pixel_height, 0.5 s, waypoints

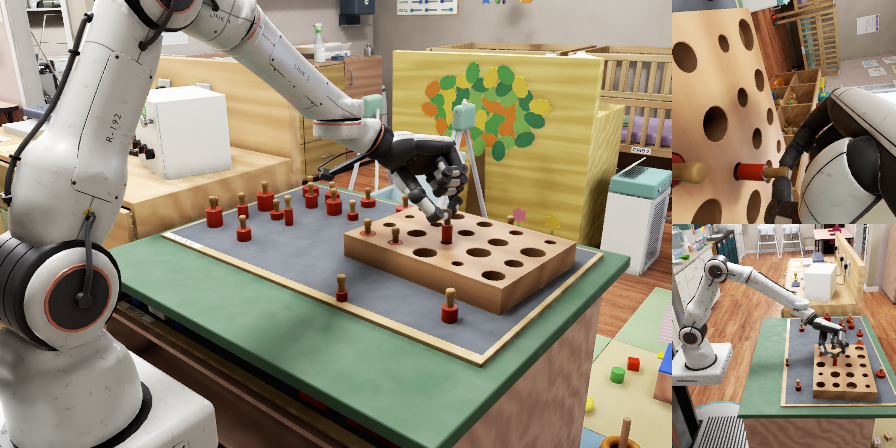R 211 381 1037, 56 75 -35, 60 -8 80, 2, tips 24 49 154, 26 80 157, 10 64 89, -15 61 80, -31 60 72. Base. Camera 494, -1 35 94, 100 3 0

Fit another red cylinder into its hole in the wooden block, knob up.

R452227090500500500498t501508498i501493497m500500500r500500500l501500500 B500500500
